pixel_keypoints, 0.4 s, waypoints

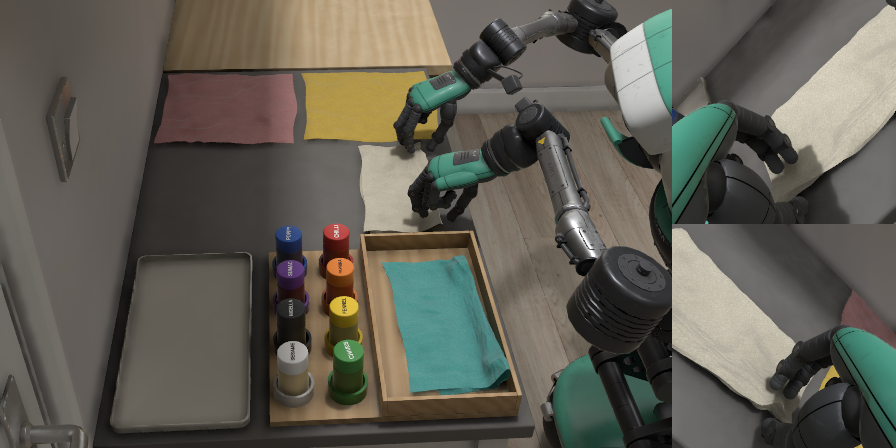R 150 -140 1513, -17 79 58, -95 1 -30, 24, tips 15 28 125, 23 67 125, 7 67 125, -10 40 66, -22 40 58. L 163 -22 1362, -17 75 64, 97 25 -4, 28, tips 15 -25 124, 24 -69 125, 6 -69 125, -10 -41 64, -21 -39 59. Base. Camera 863, 1 -78 -63

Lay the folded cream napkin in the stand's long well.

R594276490599365492571369493t500495500i500504500m500504500r500500500l501499502 L613370492619470491585461494t500502500i500498500m500498500r500500501l500500500 B500500500
